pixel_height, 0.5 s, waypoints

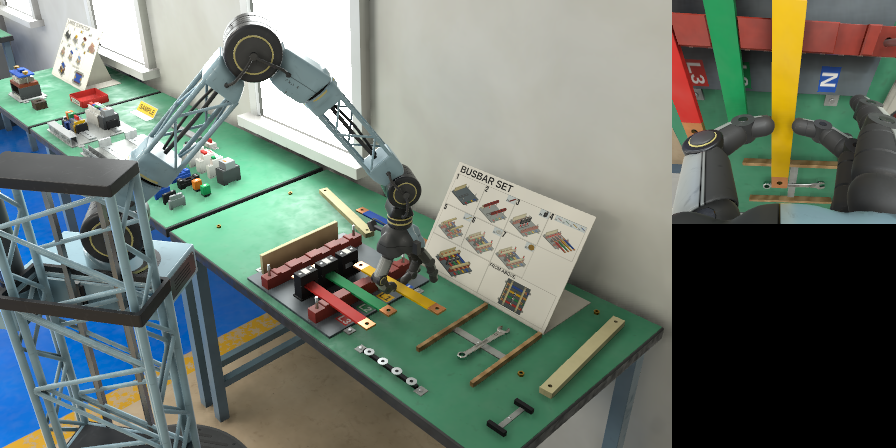R 119 999 1438, -1 100 0, 76 1 65, 21, tips 0 -24 159, 30 94 176, 0 20 161, -30 95 176. Base. Camera 1066, -2 49 87, 100 4 0

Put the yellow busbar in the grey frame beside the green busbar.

R393286053500500500486t500517490i500500500m500474484r500500500
